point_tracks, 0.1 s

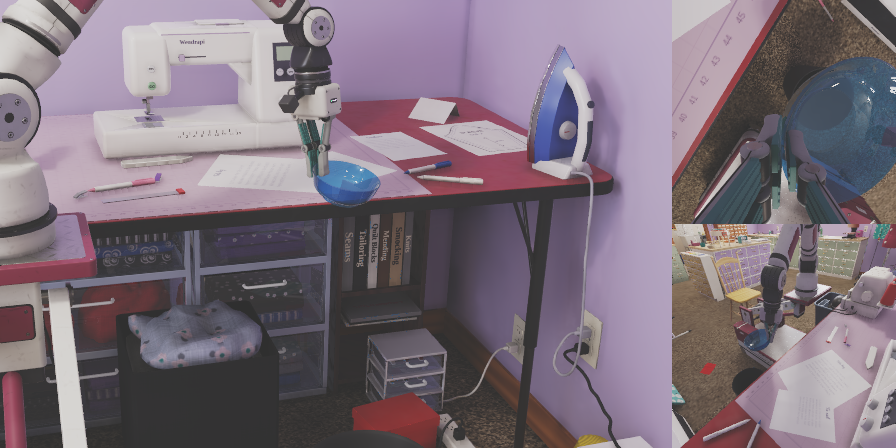R -29 -103 1723, 7 96 28, 79 12 -60, 3. Camera 1366, 3 -93 -35
0: (313.6, 98.8, 1.689)
1: (314.0, 164.8, 1.730)
2: (323.9, 165.8, 1.716)

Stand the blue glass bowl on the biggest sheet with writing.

0: (296.9, 92.5, 1.714)
1: (304.1, 158.3, 1.748)
2: (313.3, 157.7, 1.737)
